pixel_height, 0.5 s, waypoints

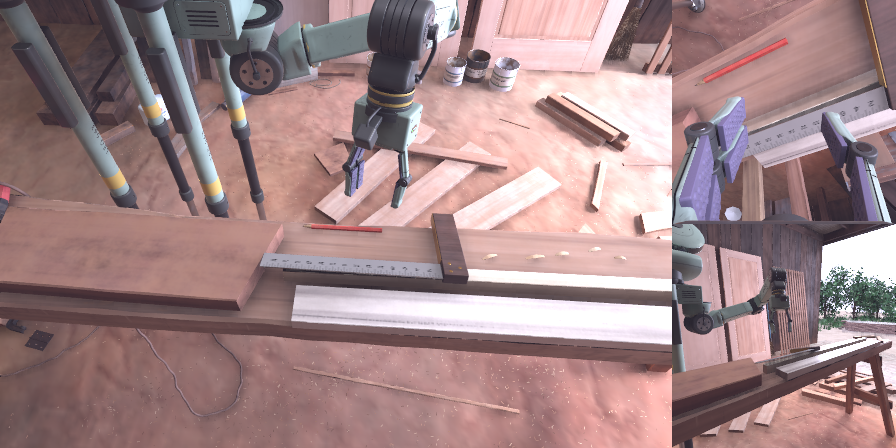R 62 501 463, -7 98 -20, 87 -4 -48, 64. Camera 646, 0 79 62, 100 0 0

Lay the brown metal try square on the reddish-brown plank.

R454216102494451507498
